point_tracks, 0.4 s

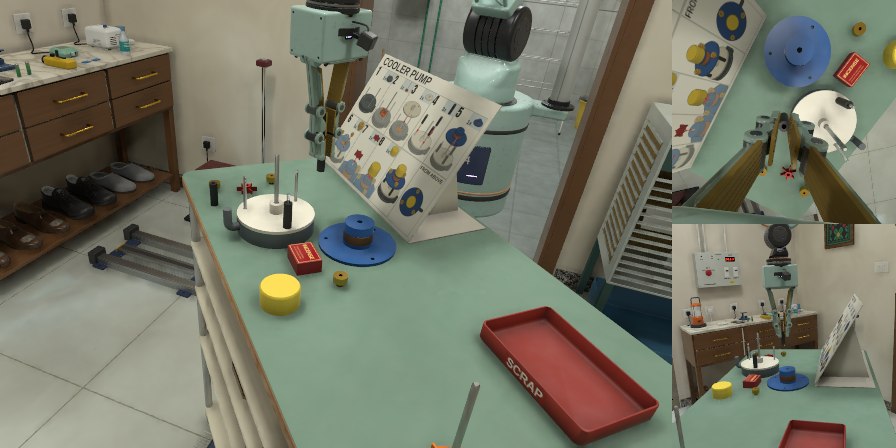R -26 -149 924, -8 86 50, -67 32 -66, 14. Camera 499, 8 -86 -50
0: (326.3, 80.2, 0.863)
1: (327.6, 142.1, 0.935)
2: (315.3, 146.0, 0.913)

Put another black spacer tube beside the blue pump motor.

0: (354.8, 116.8, 0.902)
1: (352.1, 174.4, 0.969)
2: (345.4, 177.1, 0.956)
